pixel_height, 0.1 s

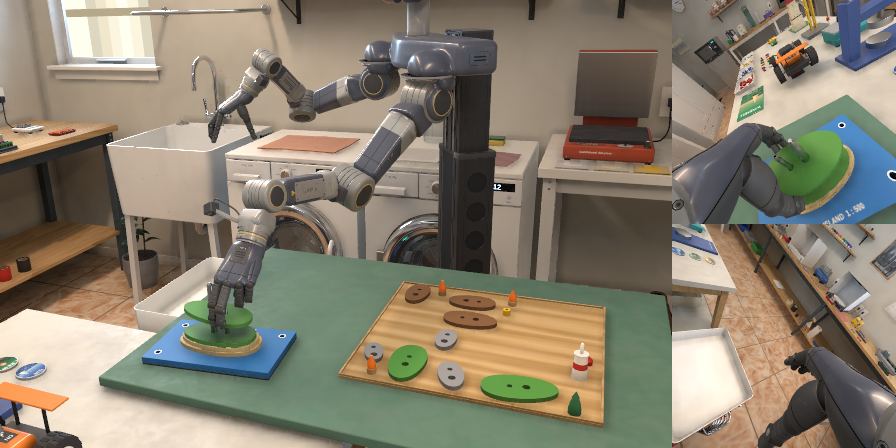R -312 379 1900, 0 100 0, -98 0 -21, 96, tips 15 -12 123, 21 106 124, 4 106 125, -13 107 122, -28 104 102. L -225 567 1137, -13 99 3, 28 0 96, 72, tips 15 -2 124, 24 -90 125, 6 -88 125, -10 -43 56, -22 -42 51. Base. Camera 657, -1 33 94, 100 3 0

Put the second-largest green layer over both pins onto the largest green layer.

R233136278 L228314084502500508485t500486500i499507500m500505500r499500501l500500500 B500500500
